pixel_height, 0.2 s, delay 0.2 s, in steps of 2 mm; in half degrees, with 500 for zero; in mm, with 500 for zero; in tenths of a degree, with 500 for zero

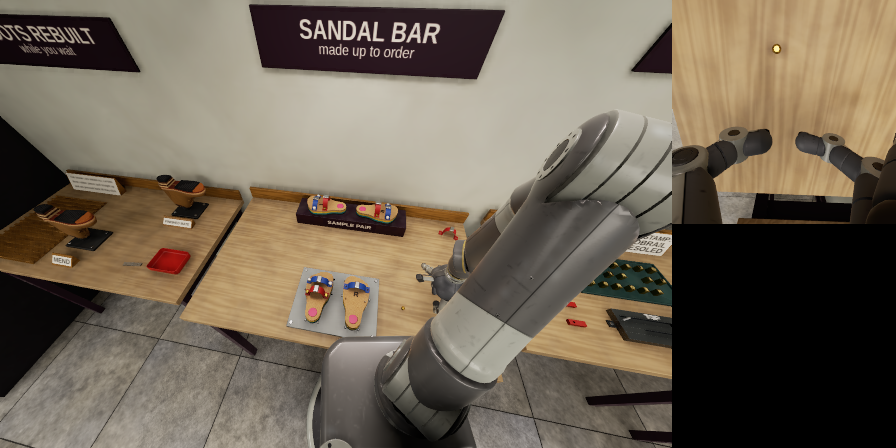R 354 784 319, 0 100 0, 17 0 99, 23, tips 0 -24 157, 30 124 157, 0 22 160, -30 124 157. Base. Camera 1702, 0 76 65, 100 0 0

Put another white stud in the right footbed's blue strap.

R450314447500501500501t500499500i500500500m500500500r500500500 B500500500
